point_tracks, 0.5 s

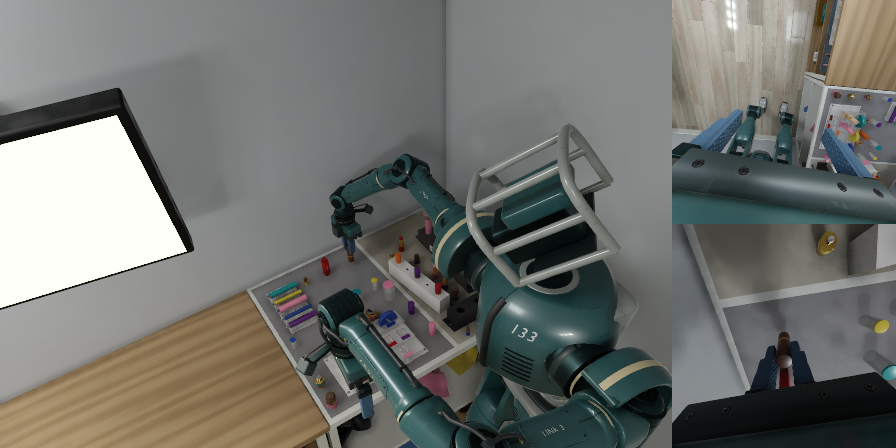R 45 81 1795, 13 78 62, 55 46 -70, 19. L 35 306 1013, 13 78 62, -36 -54 76, 110. Base. Camera 1253, -13 -78 -62
0: (344.3, 219.2, 1.721)
1: (345.2, 244.3, 1.808)
2: (351.8, 250.1, 1.781)
10: (346.3, 344.3, 0.939)
11: (341.1, 359.3, 1.062)
12: (367.5, 412.7, 0.964)
base: (0.000, 0.000, 0.000)

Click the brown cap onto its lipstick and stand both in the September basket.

0: (344.9, 234.3, 1.593)
1: (344.8, 262.2, 1.675)
2: (354.3, 265.4, 1.658)
10: (346.5, 344.5, 0.938)
11: (341.2, 359.5, 1.062)
12: (367.7, 412.9, 0.963)
